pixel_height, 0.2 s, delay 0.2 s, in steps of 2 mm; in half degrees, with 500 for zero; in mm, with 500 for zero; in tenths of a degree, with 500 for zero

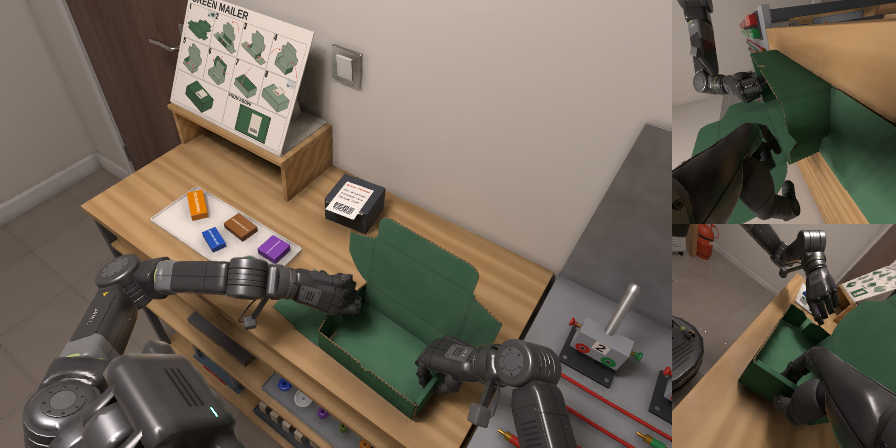R 179 826 373, -7 100 0, -77 -6 64, 4, tips 15 36 123, 22 55 125, 6 55 124, -11 43 56, -22 42 51. L 20 785 565, 53 49 70, -78 -5 63, 26, tips 16 -18 106, 16 -75 108, 6 -43 74, -10 -40 66, -21 -39 60. Base. Camera 1686, 0 73 69, 100 0 0

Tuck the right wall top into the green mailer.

R434376447500502502501t500499500i500501500m500501500r500500500l501500500 L321286444477502514499t500500501i500500500m500500500r500500500l500500499 B500500500
